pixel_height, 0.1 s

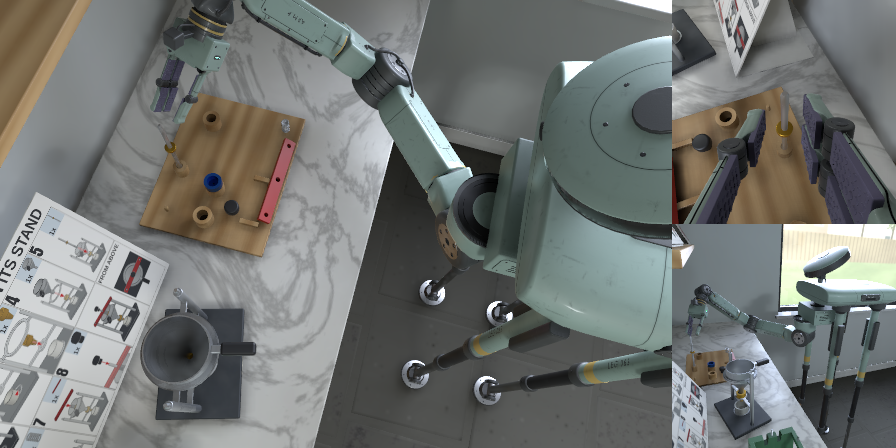R -251 834 520, -44 64 -62, -82 0 58, 30. Base. Camera 1045, 5 94 34, 100 -5 0

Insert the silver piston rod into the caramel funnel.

R170110205500500500500 B500500500
